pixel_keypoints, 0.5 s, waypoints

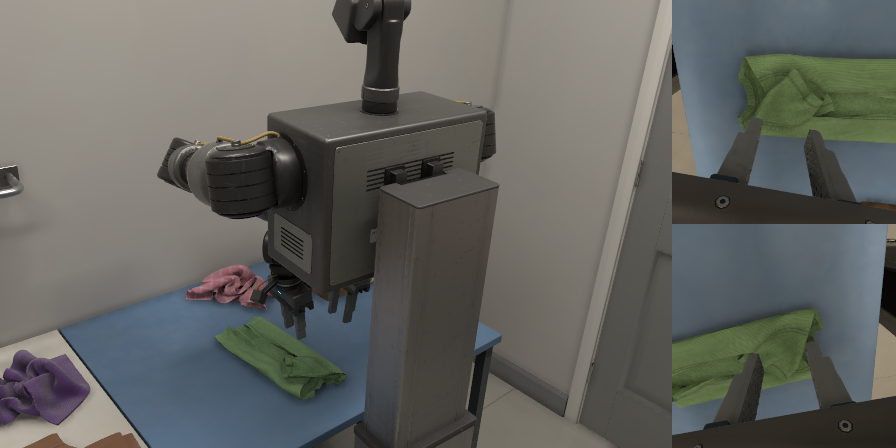R 9 202 1503, -15 93 33, 67 34 -66, 40. L -90 227 1441, 7 86 50, -57 -37 74, 40. Base. Camera 1755, 4 -91 -41

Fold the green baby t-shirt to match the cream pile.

R513559502496622502513639500 L456587498455644498470664499 B500500500
